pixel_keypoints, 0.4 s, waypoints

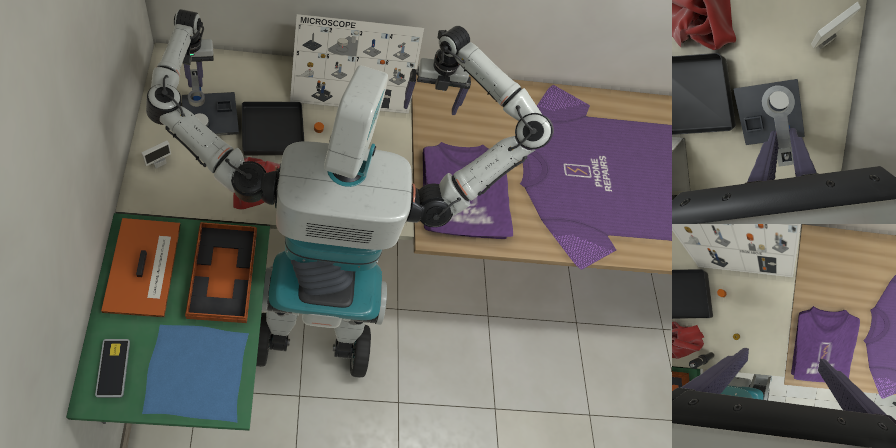R 270 -336 1838, -10 47 88, 99 12 5, 128. L -451 -455 2059, -11 47 88, -98 9 -17, 21. Base. Camera 1789, 10 -47 -88

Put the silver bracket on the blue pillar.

R603282500 L356250503357290504363289502 B500500500
